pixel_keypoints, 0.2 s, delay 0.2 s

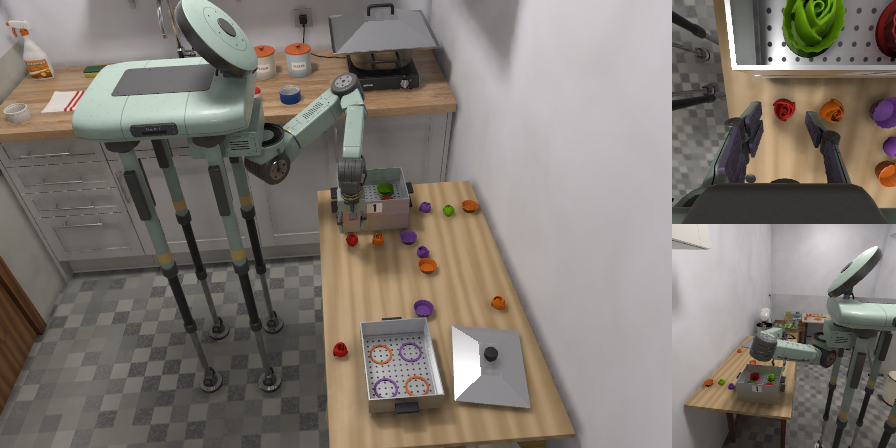R 51 1 1667, 4 63 78, 100 -7 1, 56. Base. Camera 1311, -4 -75 -66

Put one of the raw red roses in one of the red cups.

R515478514505514514525512513 B500500500
